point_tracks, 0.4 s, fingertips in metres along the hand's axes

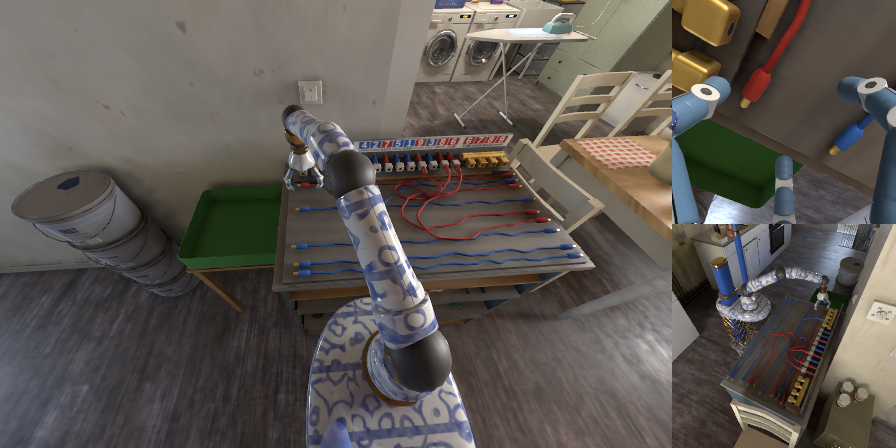R -116 -160 842, -1 53 85, 8 84 -53, 95, tips 0 -56 146, 48 28 146, -48 28 147. Base. Head -4 53. Camera 652, 0 -60 -80
0: (300.1, 155.2, 0.741)
1: (304.0, 169.4, 0.873)
2: (304.3, 192.2, 0.811)
3 thumb: (0.000, -0.056, 0.146)
4 index: (0.048, 0.028, 0.146)
5 middle: (-0.048, 0.028, 0.147)
base: (0.000, 0.000, 0.000)
head: (-0.070, 0.925)

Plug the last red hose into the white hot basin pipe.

0: (299.8, 156.9, 0.745)
1: (304.0, 170.6, 0.877)
2: (303.7, 193.5, 0.816)
3 thumb: (0.000, -0.056, 0.147)
5 middle: (-0.049, 0.028, 0.146)
